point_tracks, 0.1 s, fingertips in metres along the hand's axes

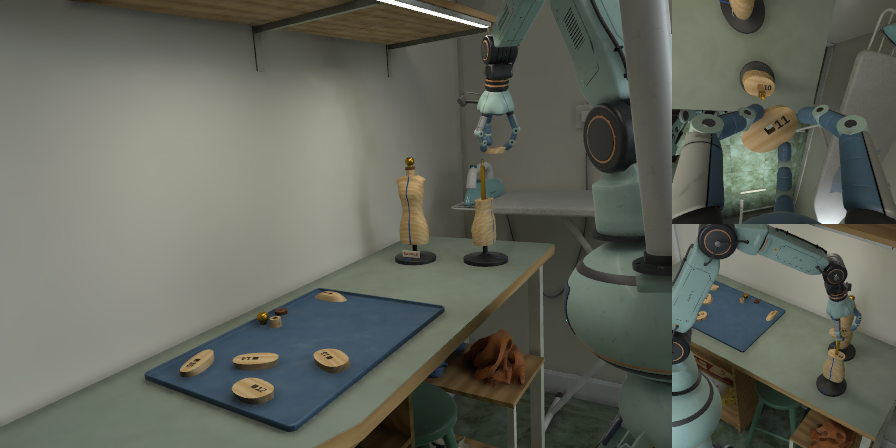R 433 -221 1431, 7 89 45, 83 -31 47, 49, tips 0 -34 147, 23 13 145, -31 19 147. Base. Camera 419, -9 -98 -19
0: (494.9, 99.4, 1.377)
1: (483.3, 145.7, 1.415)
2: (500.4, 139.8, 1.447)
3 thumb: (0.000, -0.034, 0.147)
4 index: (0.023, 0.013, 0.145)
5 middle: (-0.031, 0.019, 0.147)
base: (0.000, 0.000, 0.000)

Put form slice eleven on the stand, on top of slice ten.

0: (492.2, 100.2, 1.380)
1: (482.6, 145.7, 1.421)
2: (496.1, 141.2, 1.446)
3 thumb: (0.000, -0.027, 0.145)
5 middle: (-0.024, 0.010, 0.145)
